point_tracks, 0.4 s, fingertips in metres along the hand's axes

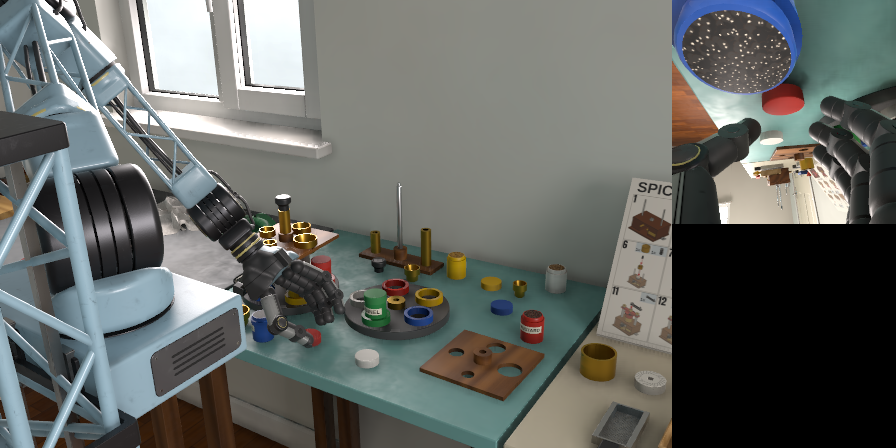R -41 188 1377, 65 76 8, 48 -49 73, 52, tips 0 -37 175, 30 46 178, 0 38 179, -30 46 178. Camera 713, -5 -93 -36
0: (271.1, 275.3, 1.367)
1: (303.4, 335.0, 1.351)
2: (322.5, 312.5, 1.403)
3 thumb: (0.000, -0.037, 0.175)
4 index: (0.030, 0.046, 0.178)
5 middle: (0.000, 0.038, 0.179)
6 ring: (-0.030, 0.046, 0.178)

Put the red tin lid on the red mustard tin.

0: (270.0, 264.7, 1.359)
1: (301.1, 326.2, 1.339)
2: (323.0, 300.9, 1.399)
3 thumb: (0.000, -0.043, 0.175)
4 index: (0.030, 0.044, 0.178)
5 middle: (0.000, 0.042, 0.178)
6 ring: (-0.030, 0.044, 0.178)
